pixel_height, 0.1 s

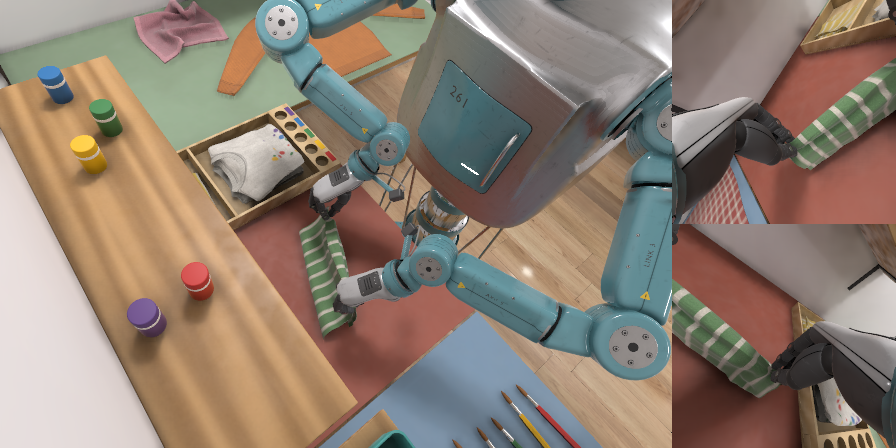R 68 766 491, 0 100 0, -98 0 -22, 0, tips 15 38 125, 22 51 126, 4 51 126. L 117 767 282, 0 100 0, 98 0 22, 0, tips 16 -39 125, 23 -51 126, 5 -49 124. Base. Camera 866, 10 85 52, 99 -11 0

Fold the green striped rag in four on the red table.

R327212100t503532485i497481491m501490494 L350303099500500500501t503470486i496520490m500506496
